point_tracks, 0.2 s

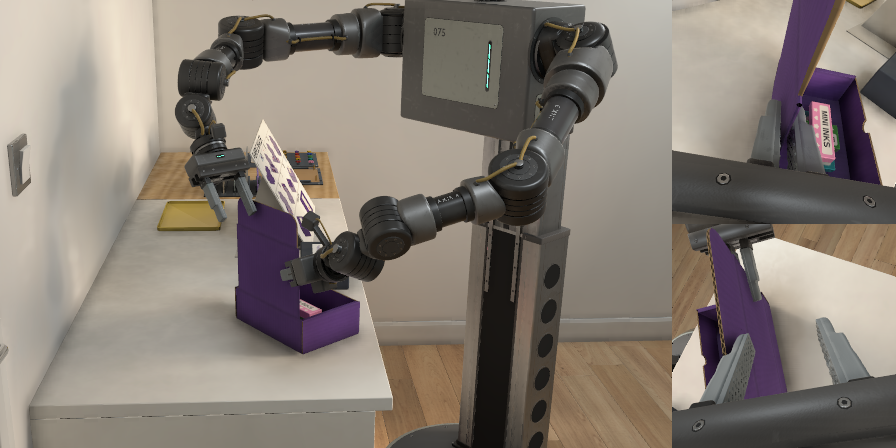R -189 -24 1631, 40 89 -23, -77 19 -61, 56. L -86 93 1622, -58 18 79, 77 -19 61, 8. Base. Camera 745, 1 -95 -31
0: (211.7, 155.2, 1.659)
1: (251.6, 206.8, 1.654)
2: (217.9, 214.0, 1.608)
10: (326.1, 263.3, 1.527)
11: (295.2, 271.0, 1.630)
12: (283.4, 274.2, 1.613)
base: (0.000, 0.000, 0.000)

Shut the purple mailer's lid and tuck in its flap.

0: (222.5, 153.3, 1.660)
1: (262.5, 204.8, 1.655)
2: (229.1, 211.9, 1.609)
10: (326.1, 263.2, 1.527)
11: (295.0, 271.0, 1.630)
12: (283.6, 274.1, 1.613)
